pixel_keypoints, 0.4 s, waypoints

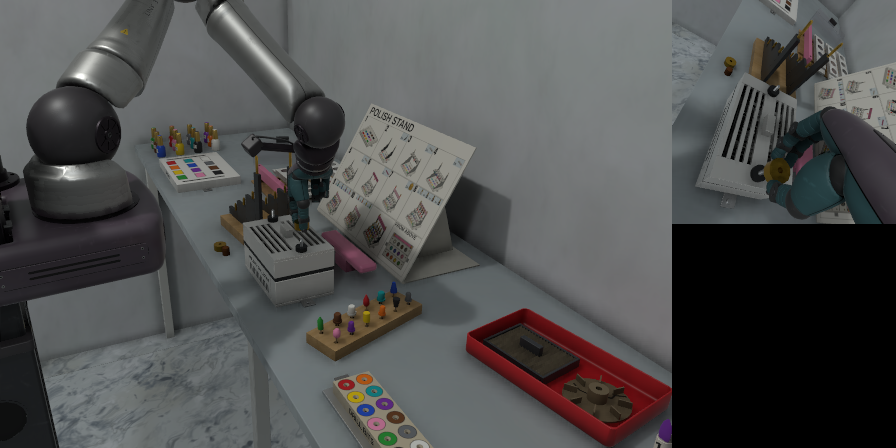R -62 -7 1095, 0 92 40, -19 -40 90, 19, tips 15 29 124, 24 63 125, 6 63 125, -10 43 56, -22 42 51. Base. Camera 599, 1 -92 -40

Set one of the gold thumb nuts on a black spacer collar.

R464408513466505519463498506t502516495i498490497m500493497r500500500l501499501 B500500500
